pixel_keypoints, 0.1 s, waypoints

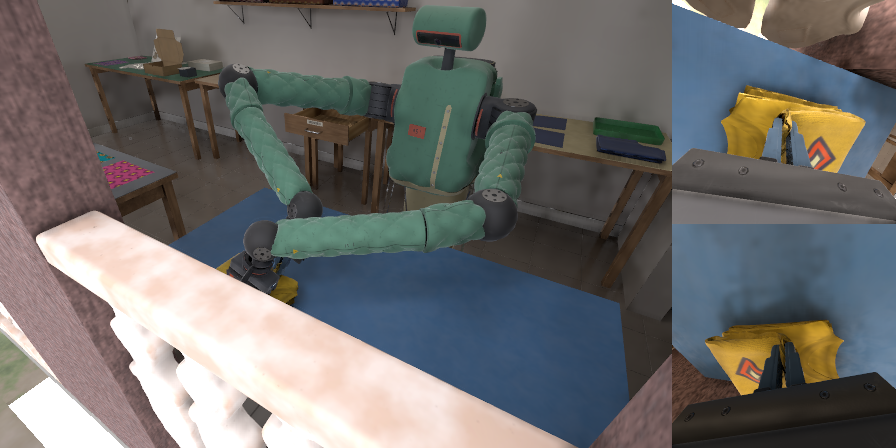R -158 124 970, -39 77 50, 80 55 -22, 6. L -226 187 874, -35 73 59, -81 -55 20, 8. Base. Camera 725, 1 -83 -56

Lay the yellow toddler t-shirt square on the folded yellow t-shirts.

R458519501441565500446570502 L421566501407609500414617502 B500500500
